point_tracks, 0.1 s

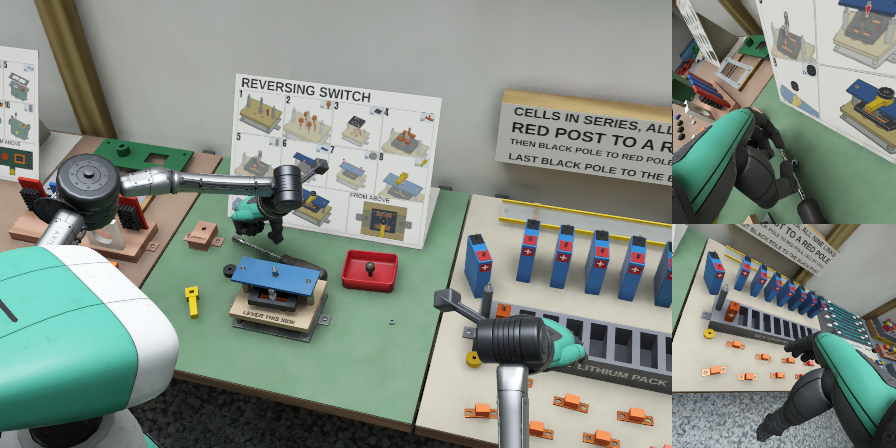R 262 206 1008, 5 72 69, 68 -53 50, 96, tips 15 -12 123, 21 106 124, 4 106 125, -13 107 122, -28 104 102. L -141 25 1485, 5 72 69, 75 43 -51, 8, tips 17 -30 106, 18 -64 108, 6 -43 74, -10 -40 66, -22 -39 59. Base. Camera 1926, -5 -72 -69
0: (541.1, 318.9, 0.925)
1: (504.2, 402.9, 0.979)
2: (551.7, 348.7, 1.037)
3: (0.015, -0.012, 0.123)
4: (0.021, 0.106, 0.124)
5: (0.004, 0.106, 0.125)
6: (-0.013, 0.107, 0.122)
7: (-0.028, 0.104, 0.102)
10: (256.7, 190.4, 1.403)
11: (269.2, 238.8, 1.478)
12: (259.3, 232.7, 1.492)
13: (0.017, -0.030, 0.106)
14: (0.018, -0.064, 0.108)
15: (0.006, -0.043, 0.074)
16: (-0.010, -0.040, 0.066)
17: (-0.022, -0.039, 0.059)
base: (0.000, 0.000, 0.000)

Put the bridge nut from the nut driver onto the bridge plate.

0: (541.0, 318.9, 0.925)
1: (504.1, 402.9, 0.978)
2: (551.6, 348.7, 1.037)
10: (258.0, 195.0, 1.416)
11: (270.3, 242.8, 1.491)
12: (260.2, 236.6, 1.506)
13: (0.018, -0.031, 0.106)
15: (0.006, -0.043, 0.075)
16: (-0.011, -0.040, 0.066)
17: (-0.021, -0.038, 0.059)
